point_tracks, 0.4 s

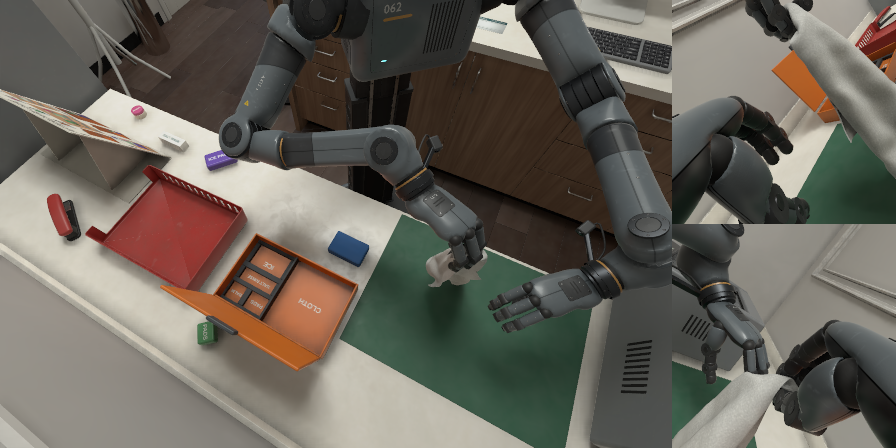R 219 50 558, 34 72 60, 51 40 -77, 0, tips 18 47 119, 25 61 125, 6 58 124, -13 54 121. L 331 158 612, -36 55 76, 88 -8 48, 46, tips 16 -15 123, 26 -78 125, 6 -78 125, -15 -78 121. Base. Camera 800, -5 -45 -89
0: (452.0, 198.7, 0.486)
1: (455.8, 249.0, 0.566)
2: (465.0, 254.3, 0.551)
3: (0.018, 0.047, 0.119)
4: (0.025, 0.061, 0.125)
5: (0.006, 0.058, 0.124)
6: (-0.013, 0.054, 0.121)
10: (564.2, 279.6, 0.521)
11: (518.1, 302.2, 0.628)
12: (496.8, 309.3, 0.596)
13: (0.016, -0.015, 0.123)
14: (0.026, -0.078, 0.125)
15: (0.006, -0.078, 0.125)
16: (-0.015, -0.078, 0.121)
base: (0.000, 0.000, 0.000)

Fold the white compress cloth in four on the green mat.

0: (451.6, 199.1, 0.486)
1: (455.5, 249.3, 0.566)
2: (464.7, 254.6, 0.551)
3: (0.021, 0.070, 0.107)
4: (0.023, 0.039, 0.116)
5: (0.006, 0.048, 0.119)
10: (563.9, 280.0, 0.522)
11: (518.1, 302.4, 0.628)
12: (496.6, 309.6, 0.596)
13: (0.017, -0.015, 0.123)
15: (0.006, -0.077, 0.125)
